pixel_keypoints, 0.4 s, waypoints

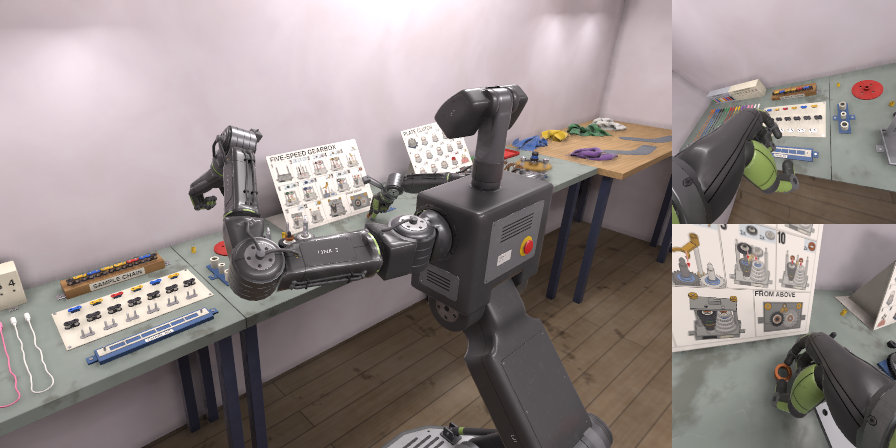R 134 -24 1845, -34 85 41, 4 -43 90, 13, tips 17 28 106, 18 66 107, 6 45 63, -10 43 57, -22 42 52. L -283 -28 1135, 7 82 56, 94 14 -32, 23, tips 17 -20 107, 16 -73 108, 6 -44 74, -10 -40 66, -22 -39 60. Base. Camera 769, -1 -91 -42

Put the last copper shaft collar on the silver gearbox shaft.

R542446440530492441529489435t500503498i501495498m500500500r500500500l500500500 L371415500391483499373479501t500500500i500500500m500500500l501500500 B500500500
